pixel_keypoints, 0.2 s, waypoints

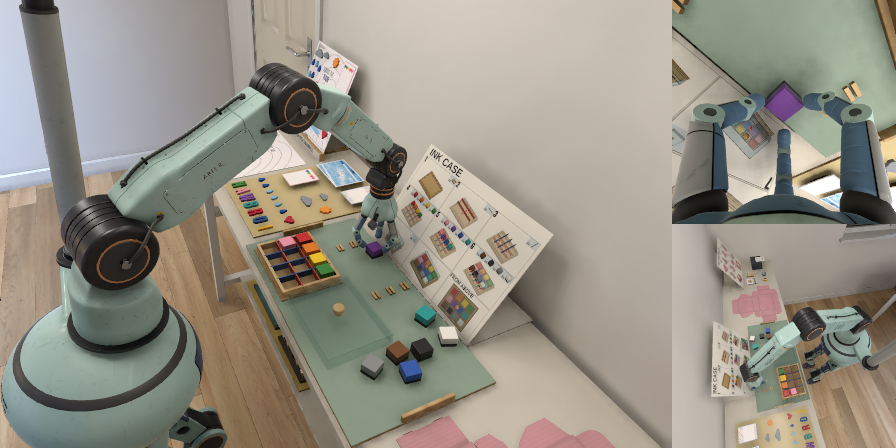R 105 45 1285, -4 80 59, -69 -45 56, 51, tips 0 -33 147, 29 17 146, -29 17 147. Base. Camera 836, 4 -81 -59

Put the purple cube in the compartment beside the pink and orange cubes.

R542471502547536504530519500t500505500i496498500m504498500 B500500500
